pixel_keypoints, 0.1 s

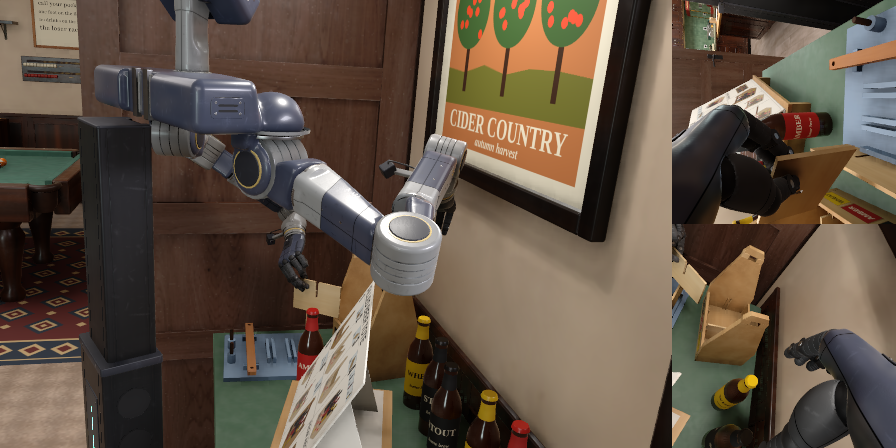R 182 45 1209, -6 96 27, 13 -26 96, 96, tips 15 -12 123, 21 106 124, 4 106 125, -13 107 122, -28 104 102. L -86 166 1578, 51 85 -8, 48 -20 85, 0, tips 15 -39 124, 23 -53 125, 6 -52 125, -10 -42 56, -22 -42 51. Base. Camera 788, 6 -96 -27

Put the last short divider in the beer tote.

R592447500 L449536493475589501473592500t506460475i496521489m498522486r500500500l500500500 B500500500
